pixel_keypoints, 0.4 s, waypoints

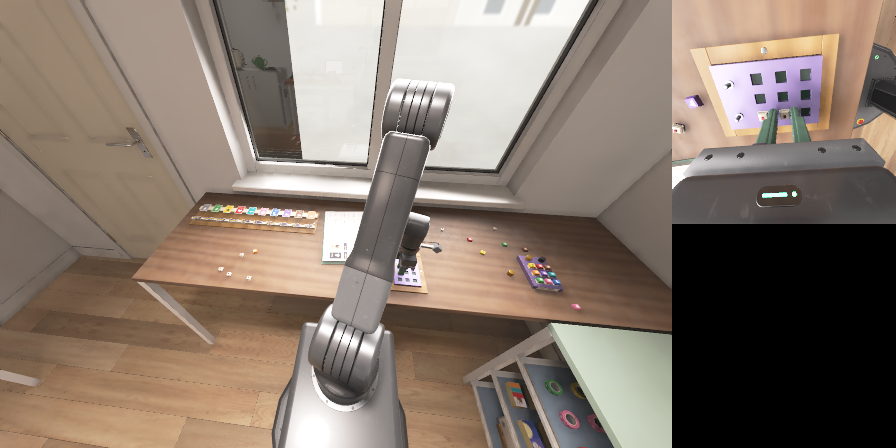R 242 169 834, 0 72 70, -11 69 -71, 19. Base. Camera 739, 0 -72 -70

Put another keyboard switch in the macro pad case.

R571533493563559494564572494 B500500500
